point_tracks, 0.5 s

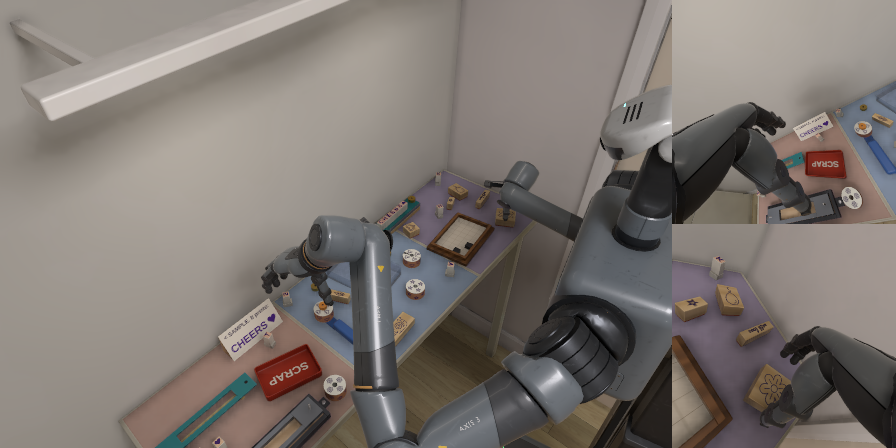R 548 -57 1554, 7 75 65, 28 -64 71, 80, tips 17 -3 124, 28 94 125, 6 94 125, -13 40 67. L -65 127 953, 8 75 65, 84 31 -45, 96, tips 17 13 122, 29 -106 123, 6 -107 125, -18 -107 121. Base. Camera 1077, -8 -75 -66
0: (511.3, 174.9, 1.476)
1: (504.8, 215.2, 1.519)
2: (505.6, 196.0, 1.590)
3: (0.017, -0.003, 0.124)
4: (0.028, 0.094, 0.125)
5: (0.006, 0.094, 0.125)
6: (-0.013, 0.040, 0.067)
10: (293.9, 243.4, 0.874)
11: (326.4, 298.4, 0.927)
12: (279.0, 276.9, 0.979)
13: (0.017, 0.013, 0.122)
14: (0.029, -0.106, 0.123)
15: (0.006, -0.107, 0.125)
16: (-0.018, -0.107, 0.121)
base: (0.000, 0.000, 0.000)

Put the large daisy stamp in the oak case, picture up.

0: (511.8, 177.0, 1.477)
1: (505.3, 216.2, 1.524)
2: (506.0, 198.9, 1.587)
3: (0.017, 0.003, 0.123)
4: (0.027, 0.086, 0.125)
5: (0.006, 0.087, 0.125)
6: (-0.013, 0.039, 0.067)
10: (293.8, 243.6, 0.875)
11: (326.3, 298.6, 0.927)
12: (278.9, 277.1, 0.980)
